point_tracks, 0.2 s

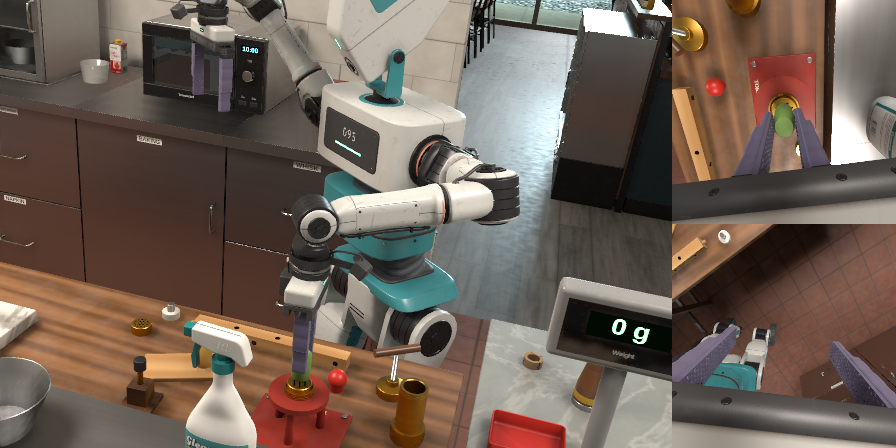R -284 -287 1694, -9 90 42, -55 -40 74, 128. L -56 225 1245, -9 90 43, -21 40 -89, 27. Camera 885, 9 -90 -42
0: (210.9, 43.2, 1.644)
1: (224.1, 105.7, 1.640)
2: (196.3, 87.8, 1.748)
10: (306.7, 296.0, 1.194)
11: (297.8, 366.0, 1.224)
12: (304.9, 350.1, 1.266)

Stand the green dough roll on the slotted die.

0: (210.8, 43.3, 1.643)
1: (224.1, 105.7, 1.640)
2: (196.3, 87.8, 1.748)
10: (306.2, 295.6, 1.195)
11: (297.4, 365.4, 1.226)
12: (304.4, 349.8, 1.267)
